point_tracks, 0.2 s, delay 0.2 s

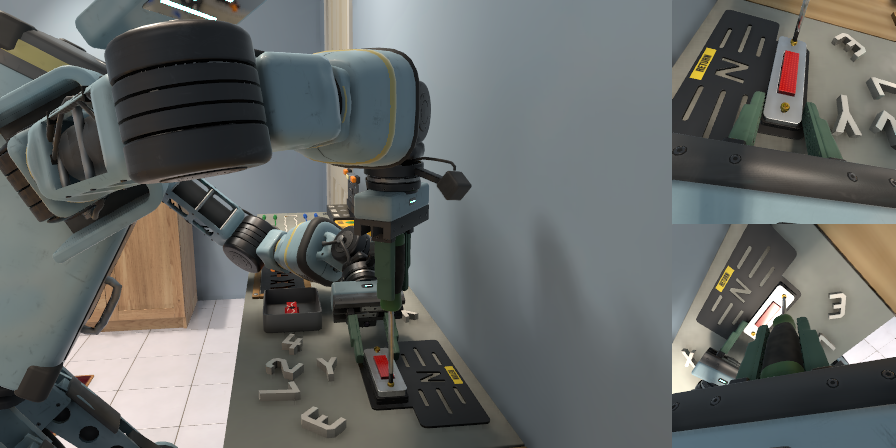R 70 75 674, 2 97 23, -52 21 -83, 29. L 60 188 807, 11 68 -73, -99 4 -11, 42. Base. Camera 381, -1 -98 -22
0: (392.5, 187.5, 0.646)
1: (400.4, 278.1, 0.694)
2: (383.2, 290.0, 0.653)
10: (363.9, 288.4, 0.894)
11: (355.1, 352.0, 0.803)
12: (396.3, 349.1, 0.810)
base: (0.000, 0.000, 0.000)

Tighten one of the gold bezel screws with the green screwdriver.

0: (390.2, 192.0, 0.645)
1: (398.0, 287.5, 0.675)
2: (382.2, 288.7, 0.672)
10: (364.3, 288.4, 0.894)
11: (359.3, 351.8, 0.804)
12: (392.8, 349.5, 0.809)
